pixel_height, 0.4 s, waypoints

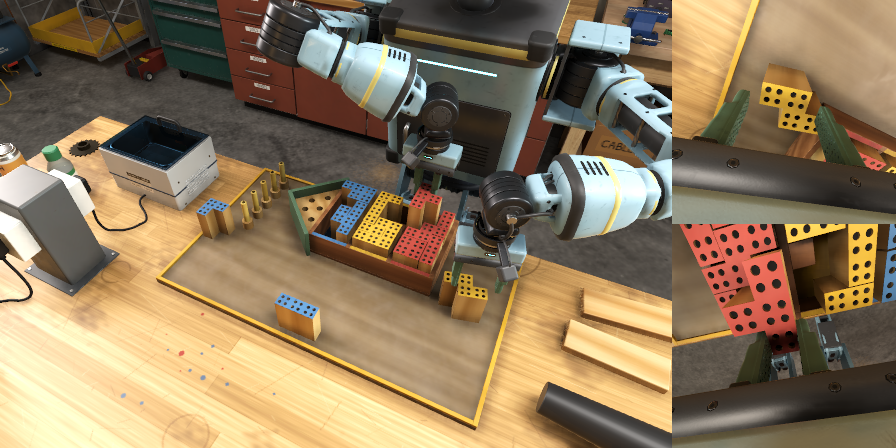R 187 647 750, 0 100 1, -89 0 46, 26. L 254 677 519, 0 100 1, -98 0 22, 69. Base. Camera 800, -1 71 71, 100 2 0

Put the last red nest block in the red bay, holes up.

R425193145499500500489 L476281122
